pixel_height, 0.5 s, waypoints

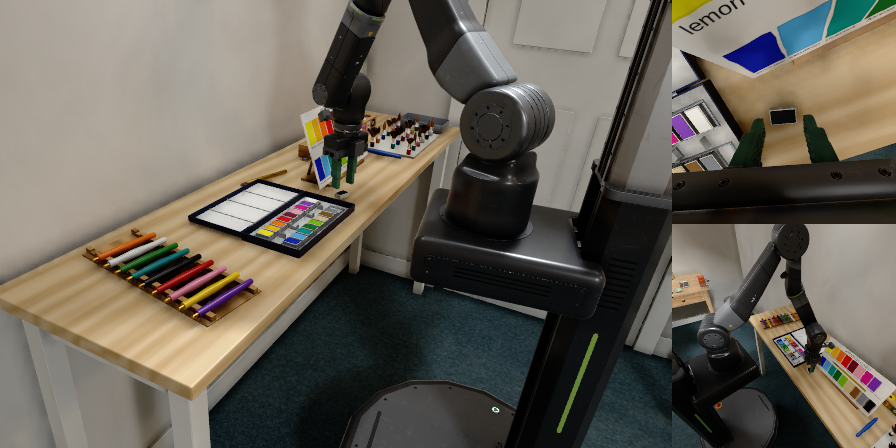R 49 455 1142, 0 100 0, 70 0 72, 41. Base. Camera 497, 3 45 89, 100 -7 0

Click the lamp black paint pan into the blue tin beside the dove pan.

R341188021500500500500
